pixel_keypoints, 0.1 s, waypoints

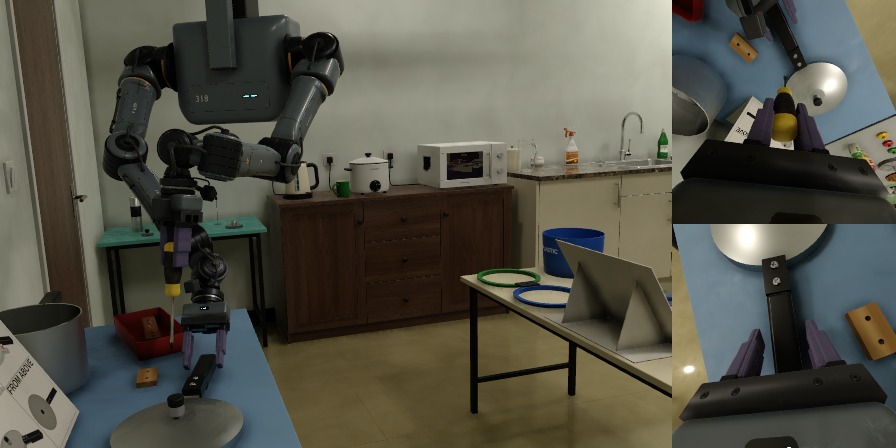R -272 282 1232, 5 85 -53, -100 4 -3, 56. L -304 67 1130, -6 100 1, 77 5 -64, 29. Base. Camera 513, -4 -98 -17

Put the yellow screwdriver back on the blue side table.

R371606508386684509349686509 L341441529334533522326531502 B500500500
